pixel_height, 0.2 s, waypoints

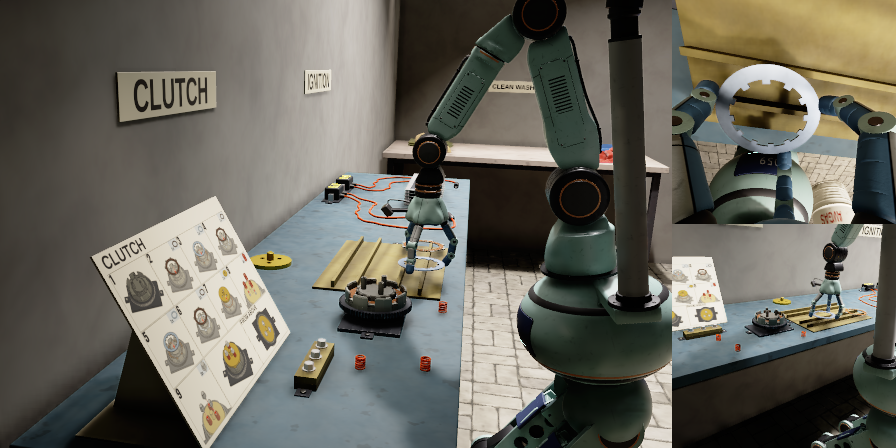R 214 427 1434, 1 100 2, 52 -2 85, 98, tips 0 -78 146, 40 24 147, -40 24 147. Base. Camera 476, 1 24 97, 100 -3 0

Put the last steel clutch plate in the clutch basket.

R424257052500500500485t500506502i497496500m502496500
